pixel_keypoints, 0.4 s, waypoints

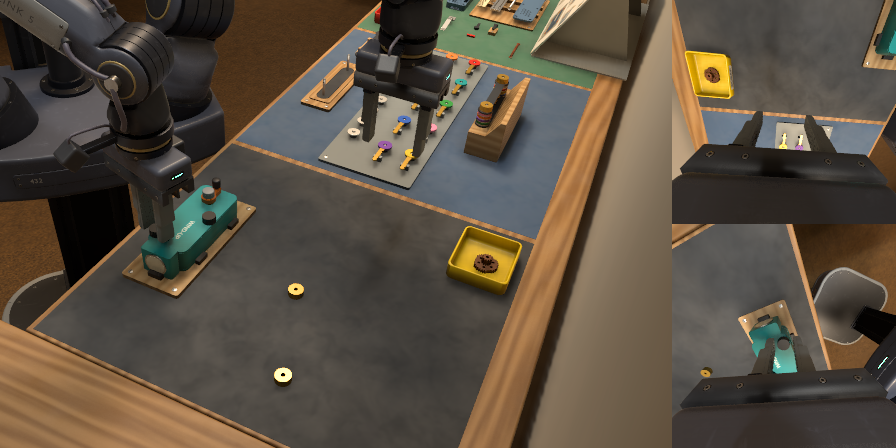R -226 1 878, -6 76 65, -75 -47 47, 26. L 76 -113 923, -6 76 65, -91 -32 28, 60. Base. Camera 643, 7 -76 -65

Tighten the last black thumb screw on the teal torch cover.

R310382500339496519302504482 L568247500529358500584384500 B500500500
